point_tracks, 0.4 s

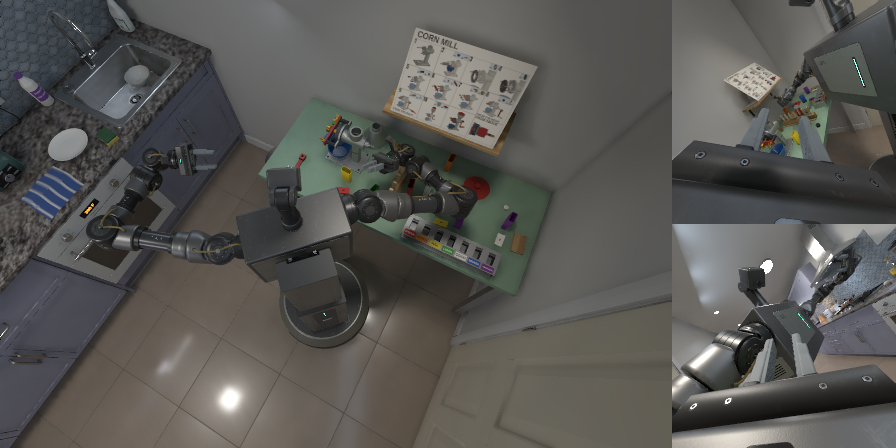R 124 -217 1358, -79 35 -50, -61 -40 68, 24. L -451 -235 1265, 100 1 -5, 1 90 43, 41. Base. Camera 1489, -5 -38 -92
0: (388.6, 159.6, 1.418)
1: (370.4, 169.1, 1.343)
2: (362.9, 165.8, 1.373)
10: (179.0, 158.5, 1.272)
11: (212.5, 166.8, 1.278)
12: (209.7, 150.2, 1.252)
base: (0.000, 0.000, 0.000)

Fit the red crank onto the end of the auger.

0: (377.3, 153.2, 1.408)
1: (358.6, 162.8, 1.333)
2: (351.7, 162.8, 1.368)
10: (179.0, 158.5, 1.272)
11: (212.5, 166.7, 1.279)
12: (209.7, 150.1, 1.253)
